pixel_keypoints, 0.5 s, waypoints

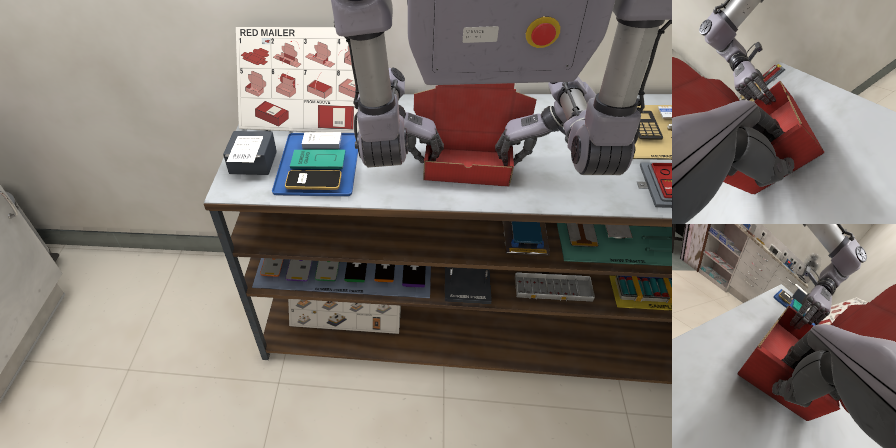R 456 -166 1435, -10 67 74, -98 -19 4, 3, tips 15 36 125, 21 54 125, 5 54 124, -12 43 55, -28 40 51. L 244 -175 1473, 27 69 67, -95 8 31, 7, tips 14 -36 123, 21 -58 124, 5 -59 124, -12 -44 57, -28 -41 51. Base. Camera 987, -9 -70 -71

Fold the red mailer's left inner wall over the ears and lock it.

R687352501674407501668405501t506538481i498474485m500484490r500499501l500500500 L581346500586401499593400501t502492497i500502499m500500500r500501498l500500500 B500500500
